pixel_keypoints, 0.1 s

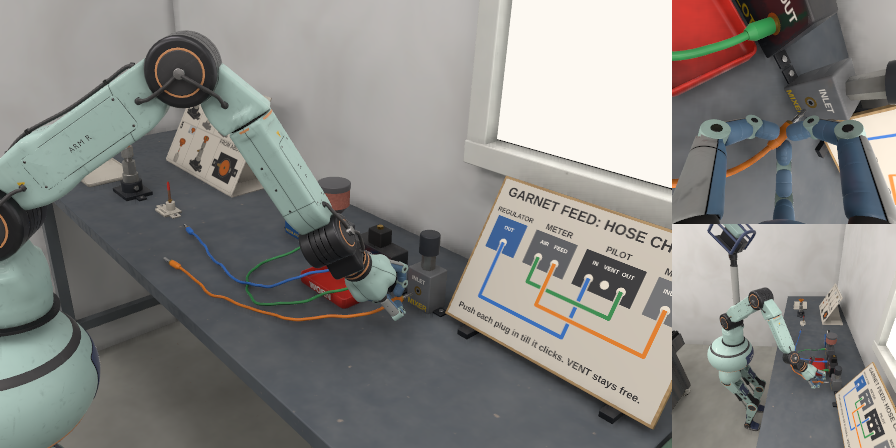R 116 146 1218, 52 47 71, 84 -14 -52, 11, tips 0 -14 132, 10 6 132, -13 7 132. Base. Camera 1533, 0 -91 -42

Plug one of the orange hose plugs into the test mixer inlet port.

R533572504558609502567609507t500507495i500500500m507492493 B500500500
